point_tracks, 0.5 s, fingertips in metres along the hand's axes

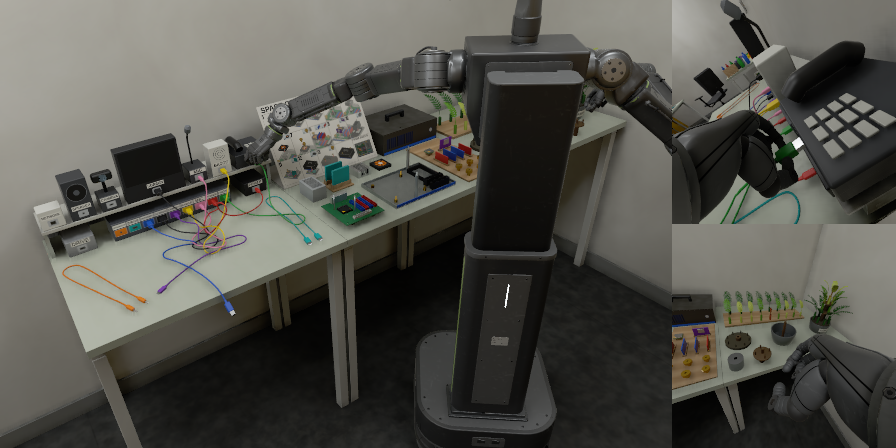R 805 -369 1751, -45 69 56, 20 -54 82, 8, tips 15 25 91, 15 55 92, 5 36 62, -8 34 56, -18 33 50. L -271 -203 1855, -11 75 65, 82 -30 48, 4, tips 15 -28 91, 16 -50 92, 5 -37 53, -9 -35 47, -18 -35 43. Base. Camera 935, -5 -84 -54
0: (612.1, 77.3, 1.684)
1: (585.5, 110.3, 1.740)
2: (583.9, 107.1, 1.763)
3 thumb: (0.015, 0.025, 0.091)
4 index: (0.015, 0.055, 0.092)
5 middle: (0.005, 0.036, 0.062)
6 ring: (-0.008, 0.034, 0.056)
7 little: (-0.018, 0.033, 0.050)
10: (256.2, 133.6, 1.777)
11: (258.9, 162.8, 1.861)
12: (252.7, 164.5, 1.850)
13 thumb: (0.015, -0.028, 0.091)
14 index: (0.016, -0.050, 0.092)
15 middle: (0.005, -0.037, 0.053)
16 ring: (-0.009, -0.035, 0.047)
17 little: (-0.018, -0.035, 0.043)
base: (0.000, 0.000, 0.000)

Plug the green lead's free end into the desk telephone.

0: (612.0, 77.3, 1.684)
1: (585.4, 110.3, 1.740)
2: (583.8, 107.1, 1.763)
10: (256.0, 133.6, 1.778)
11: (258.1, 162.6, 1.863)
12: (252.8, 164.1, 1.853)
13 thumb: (0.019, -0.052, 0.074)
14 index: (0.021, -0.026, 0.072)
16 ring: (-0.008, -0.035, 0.047)
17 little: (-0.018, -0.035, 0.042)
